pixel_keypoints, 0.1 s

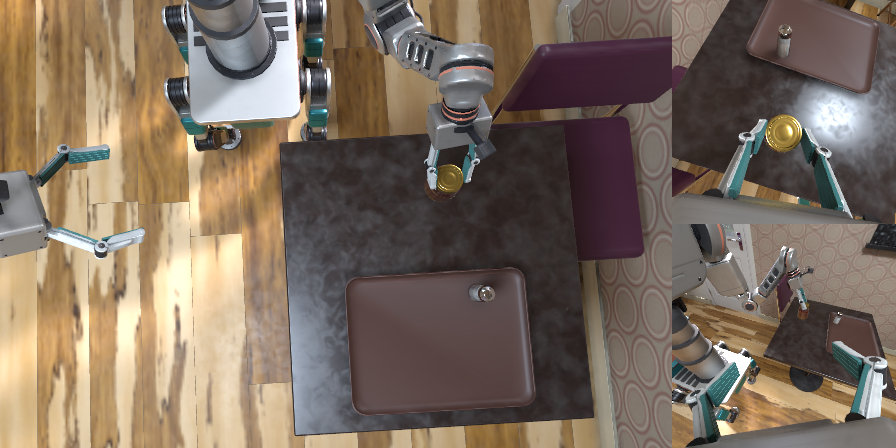R -320 -49 756, 79 -23 57, 47 82 -31, 144. L 229 -97 1000, 9 54 83, -98 19 -1, 58. Camera 1125, -1 -9 -100

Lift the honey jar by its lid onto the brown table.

R202476500272386501309519499 L617361529596426527626416526
